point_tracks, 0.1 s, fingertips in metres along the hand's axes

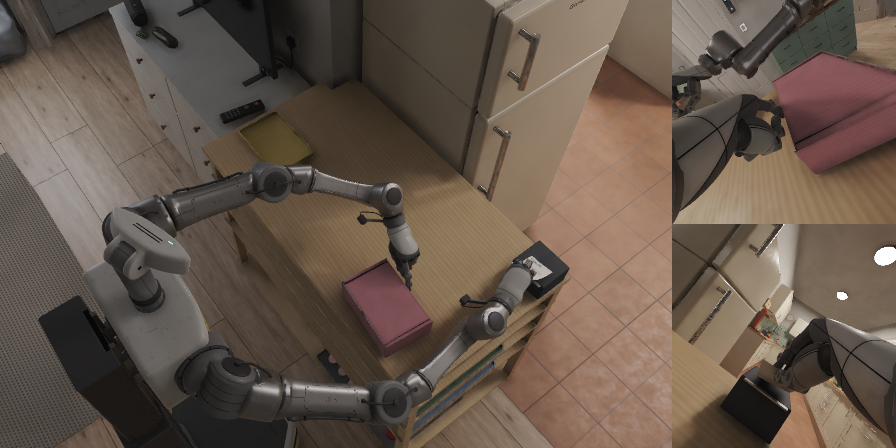R 510 129 1808, 47 -11 88, 41 -85 -33, 0, tips 17 44 133, 25 56 135, 6 56 135, -11 46 63. L 186 135 1923, 1 69 73, -52 -62 59, 0, tips 27 -85 102, 32 -118 131, 5 -43 71, -11 -40 63. Base. Camera 2549, -2 -55 -84
0: (509.9, 277.8, 1.703)
1: (518.5, 272.9, 1.811)
2: (522.2, 266.9, 1.804)
3 thumb: (0.017, 0.044, 0.133)
4 index: (0.025, 0.056, 0.135)
5 middle: (0.006, 0.056, 0.135)
6 ring: (-0.011, 0.046, 0.063)
10: (401.4, 242.1, 1.835)
11: (396.6, 267.0, 1.928)
12: (400.6, 271.6, 1.917)
13 thumb: (0.027, -0.085, 0.102)
14 index: (0.032, -0.118, 0.131)
15 middle: (0.005, -0.043, 0.071)
16 ring: (-0.011, -0.040, 0.063)
base: (0.000, 0.000, 0.000)

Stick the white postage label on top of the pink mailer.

0: (509.5, 274.5, 1.678)
1: (518.1, 269.6, 1.787)
2: (521.8, 263.5, 1.780)
3 thumb: (0.017, 0.061, 0.126)
4 index: (0.023, 0.047, 0.131)
5 middle: (0.006, 0.049, 0.131)
6 ring: (-0.011, 0.045, 0.062)
10: (401.3, 242.0, 1.835)
11: (396.6, 267.0, 1.928)
12: (400.5, 271.5, 1.917)
14 index: (0.032, -0.119, 0.131)
15 middle: (0.006, -0.043, 0.070)
